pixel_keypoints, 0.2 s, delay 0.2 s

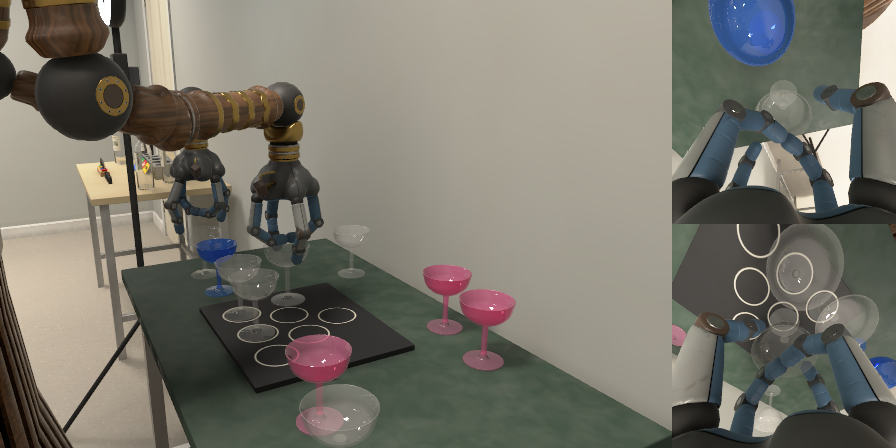R -98 50 1105, 0 97 26, -46 -23 86, 82, tips 0 -49 178, 8 0 149, 0 53 180, -8 0 148. L -334 -8 1376, 1 97 26, -54 22 -81, 115, tips 0 68 179, 8 0 148, 0 -67 179, -8 0 149. Base. Camera 486, -1 -97 -26

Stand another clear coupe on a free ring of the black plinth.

R449456500459553507443535495t500510497i492500493m500486497r506500494 L362432502346512505383494500t500501500i493500494m500500500r508500494 B500500500
